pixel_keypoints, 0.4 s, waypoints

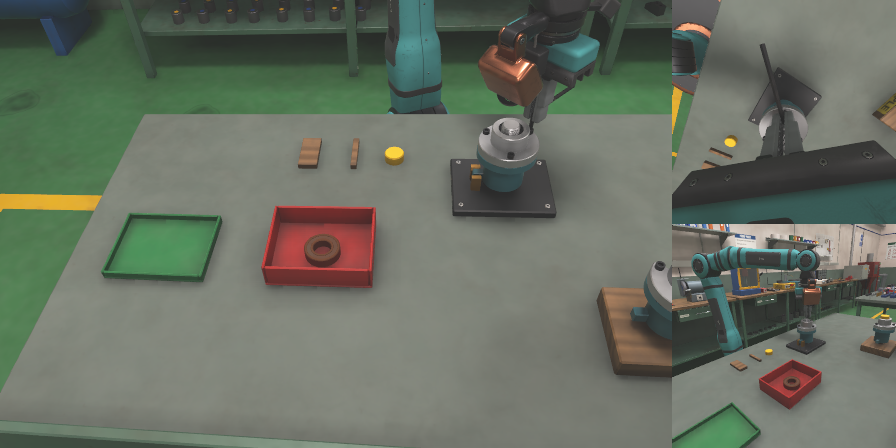R 282 -160 844, 6 69 72, 64 53 -56, 4. Camera 662, -7 -68 -73

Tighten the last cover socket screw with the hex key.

R716216496699326496697338498
